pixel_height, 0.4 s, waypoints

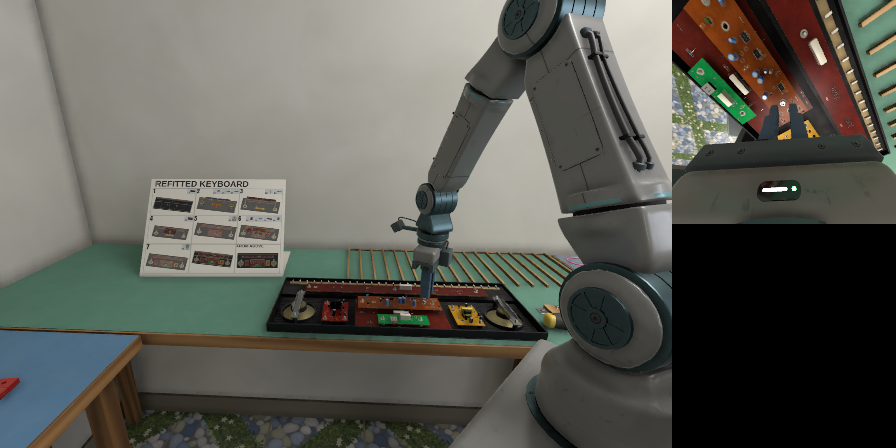R 218 384 686, 0 100 0, 54 0 84, 15. Base. Camera 445, 0 30 95, 100 -1 0

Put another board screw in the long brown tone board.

R482280086500479500506 B500500500
